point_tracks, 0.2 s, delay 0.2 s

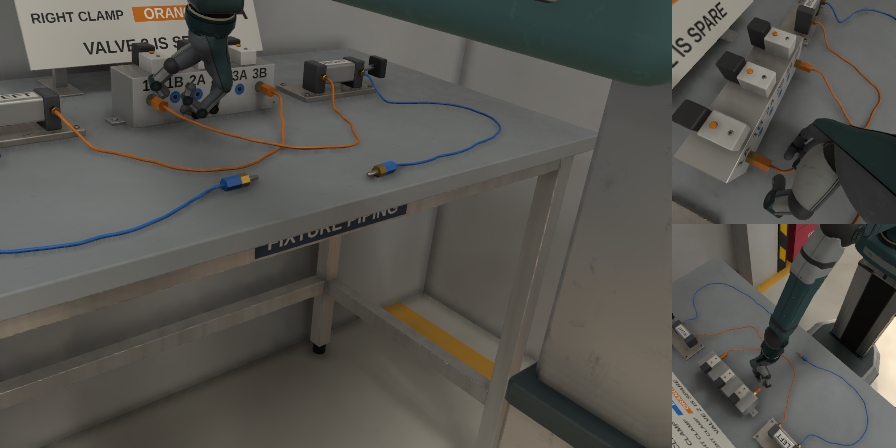R -234 -164 1015, -74 63 23, 57 41 71, 15, tips 17 26 106, 17 68 107, 7 44 74. Camera 358, 9 -90 -43
0: (228.9, 47.9, 0.988)
1: (159.3, 99.9, 1.003)
2: (177.4, 112.8, 1.028)
3: (0.017, 0.026, 0.106)
4: (0.017, 0.068, 0.107)
5: (0.007, 0.044, 0.074)

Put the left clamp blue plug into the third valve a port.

0: (250.8, 25.2, 0.953)
1: (179.4, 81.2, 0.966)
2: (196.3, 92.6, 0.994)
3: (0.017, 0.025, 0.106)
4: (0.018, 0.068, 0.107)
